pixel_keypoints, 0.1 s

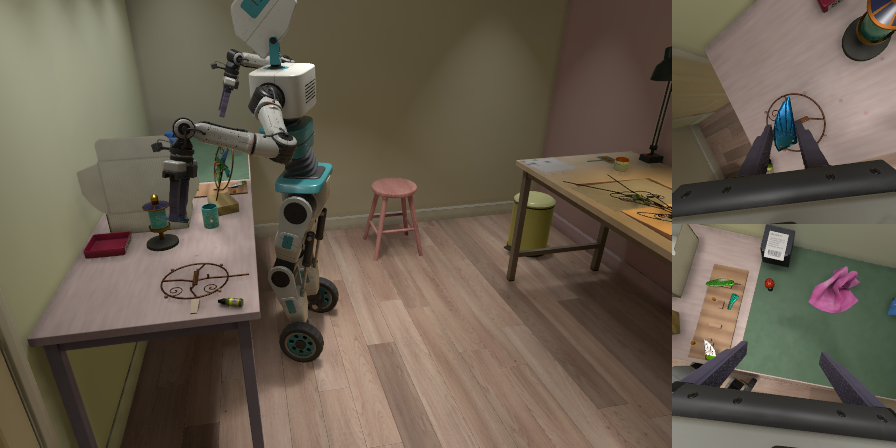R -545 -538 2301, -32 89 34, -24 -42 88, 128. L -471 -23 1432, -13 97 20, 14 -18 97, 39. Base. Camera 1579, -2 -90 -43

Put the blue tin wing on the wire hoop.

R392294500386336500385326500 L341456483346510491339519498 B500500500
